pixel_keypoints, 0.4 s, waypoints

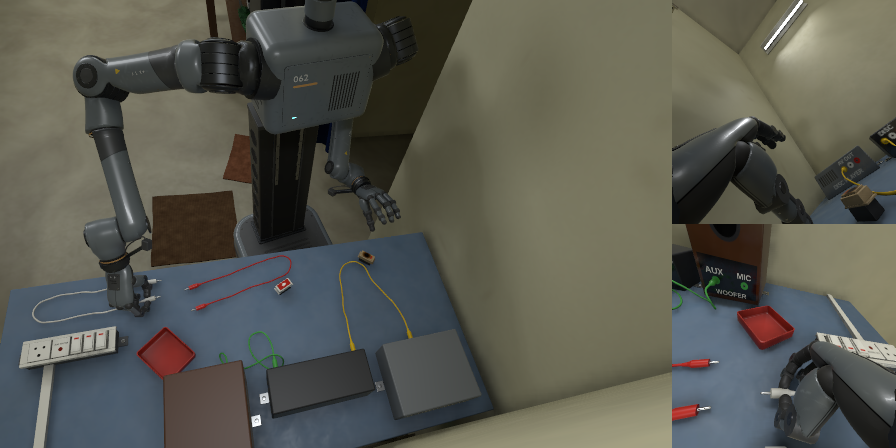R -493 205 1024, 21 45 87, -12 89 -43, 0, tips 16 32 107, 24 53 108, 6 44 64, -13 41 57. L 129 -2 1165, 34 93 -12, -28 22 93, 96, tips 17 13 122, 29 -106 123, 6 -107 125, -18 -107 121. Base. Camera 1049, 15 -53 -83

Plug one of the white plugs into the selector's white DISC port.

R278589483312605485309616485t503505498i500494496m500501500r500501499 L528443500i500500500m500500500 B500500500
